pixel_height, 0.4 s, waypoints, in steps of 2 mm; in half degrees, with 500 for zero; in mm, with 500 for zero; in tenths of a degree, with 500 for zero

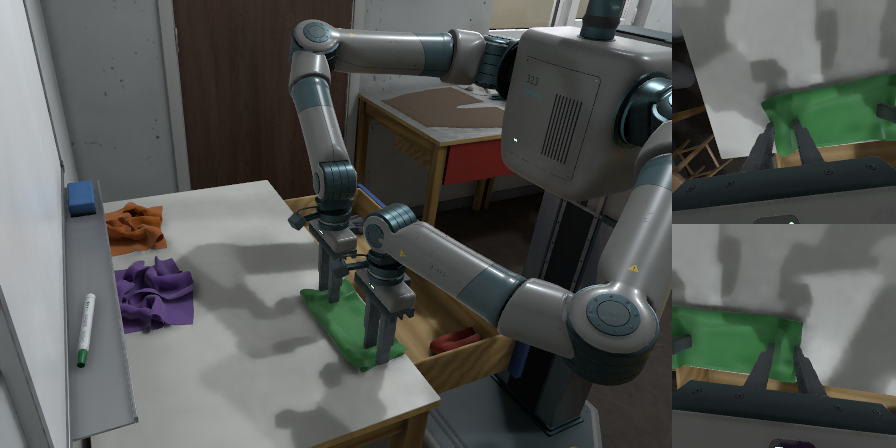R 18 673 898, 0 100 0, -44 0 90, 35. L 109 674 725, 0 100 0, -43 0 90, 35. Base. Camera 1469, 2 49 87, 100 -5 0

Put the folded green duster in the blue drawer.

R329291397499500499484 L374347397500500500484 B500500500
